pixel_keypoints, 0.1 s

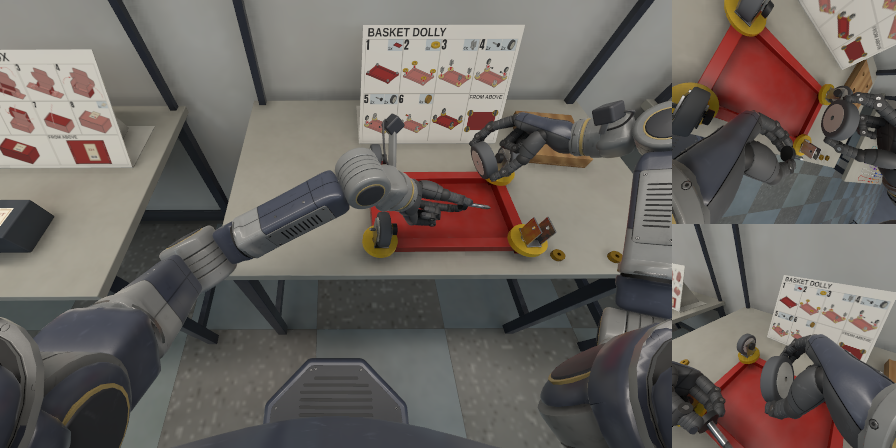R 303 -134 564, -58 46 67, -22 -88 42, 69, tips 15 3 125, 23 87 125, 7 87 126, -10 43 56, -22 41 51. L 235 -41 533, 98 17 7, 7 -5 -100, 18, tips 15 -30 124, 24 -63 125, 6 -63 126, -10 -43 56, -22 -42 51. Base. Head 0 57. Camera 598, 0 -54 -84

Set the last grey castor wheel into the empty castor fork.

R750360487684440476667396470t501516500i500492500m499493498r500500500l501499501 L579473550641480559635484529t502478493i498510497m500511496r500500500l501500500 B500500500
